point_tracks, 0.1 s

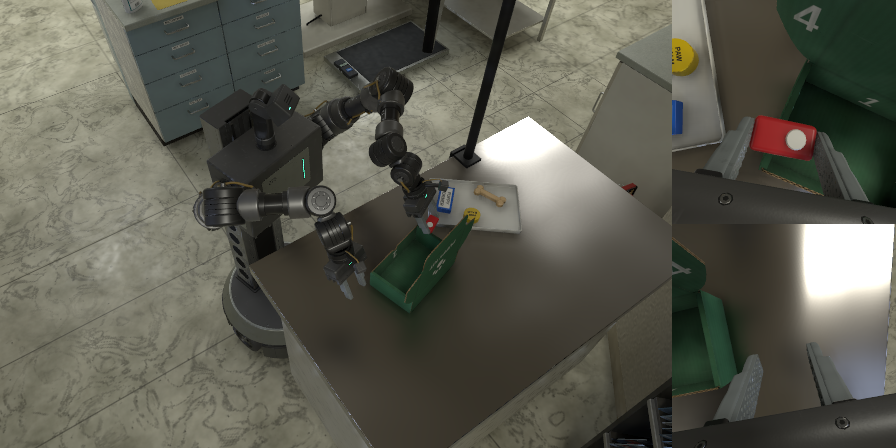R 51 171 1452, 28 75 60, -65 61 -45, 44. L 283 -6 1627, 42 70 57, -49 71 -51, 57. Base. Camera 1423, -1 -60 -80
0: (341.8, 254.9, 1.380)
1: (361.7, 279.1, 1.466)
2: (346.5, 294.9, 1.437)
10: (416.1, 191.6, 1.558)
11: (424.3, 230.3, 1.607)
12: (434.6, 212.1, 1.647)
base: (0.000, 0.000, 0.000)

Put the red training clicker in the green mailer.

0: (342.1, 255.1, 1.380)
1: (362.0, 279.2, 1.466)
2: (346.7, 295.0, 1.437)
10: (403.7, 205.4, 1.529)
11: (409.4, 244.7, 1.579)
12: (422.0, 227.6, 1.616)
